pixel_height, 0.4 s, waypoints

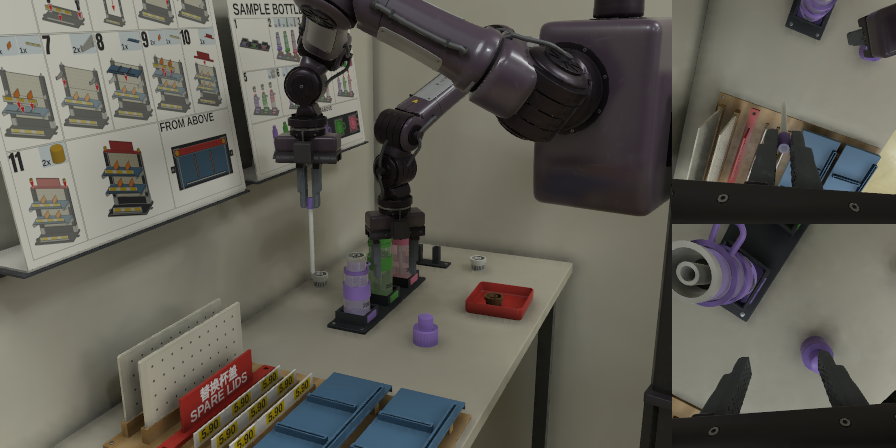R 105 488 1331, 0 100 1, 98 0 21, 63. L -55 317 1239, 0 100 0, 98 0 -22, 11. Base. Camera 632, -1 28 96, 100 3 0

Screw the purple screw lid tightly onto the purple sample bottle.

R422298091499480500500 L322195313500500500497 B500500500
